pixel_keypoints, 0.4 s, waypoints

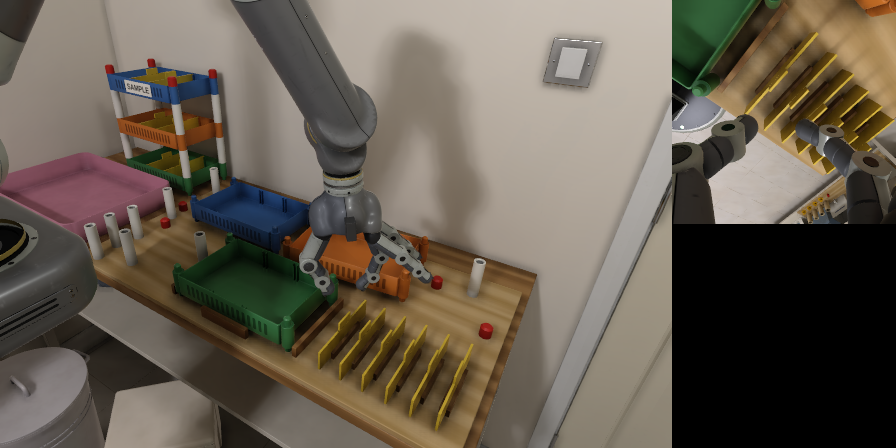R 22 97 726, 6 86 51, 99 -12 8, 36, tips 0 -38 176, 30 124 157, 0 22 178, -30 124 157. Camera 1422, 3 -87 -50

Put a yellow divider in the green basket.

R504518569501602567519608543t500512499i500500500m500491498r500500500
